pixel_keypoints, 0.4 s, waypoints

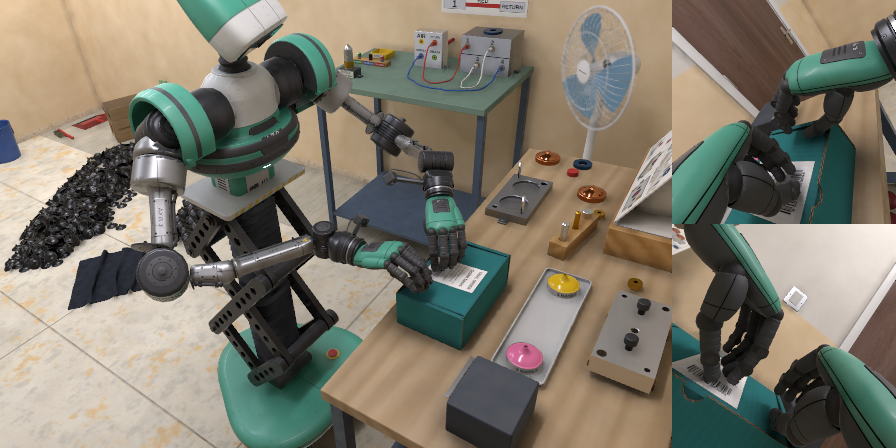R 169 118 1045, 69 72 0, 48 -47 -74, 15, tips 15 33 124, 21 63 126, 4 63 125, -12 63 122, -28 65 110. L 211 81 1098, 8 96 27, 6 -27 96, 7, tips 17 -36 125, 21 -58 126, 4 -57 125, -13 -58 122, -28 -60 109. Base. Camera 1651, -9 -82 -56

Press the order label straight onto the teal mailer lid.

R526490460554573484584542436t500454497i501517500m500518500r500517500l500518500 L597425491595501513600518470t498525500i500477500m500477500r500483500l500478500 B500500500
